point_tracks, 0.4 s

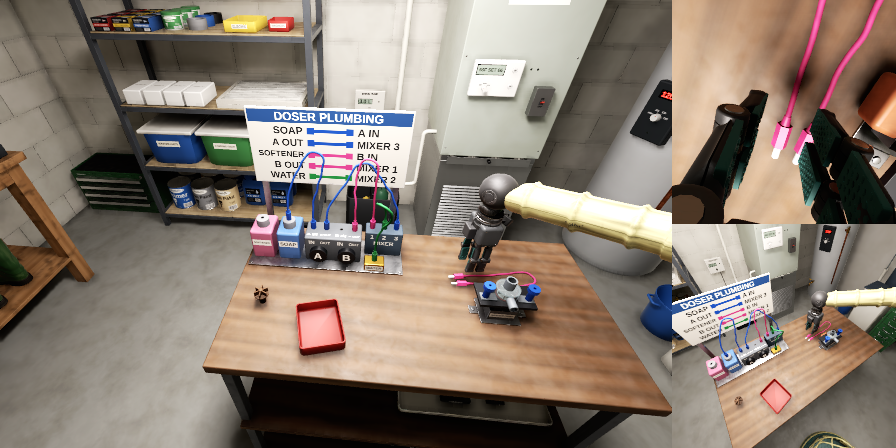R 385 103 923, -2 78 63, 7 63 -78, 38. Camera 729, 0 -78 -63
0: (483.7, 226.5, 0.848)
1: (467.0, 252.0, 0.946)
2: (475.1, 266.7, 0.901)

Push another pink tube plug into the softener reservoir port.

0: (486.3, 235.2, 0.873)
1: (470.4, 259.9, 0.968)
2: (477.6, 273.1, 0.928)
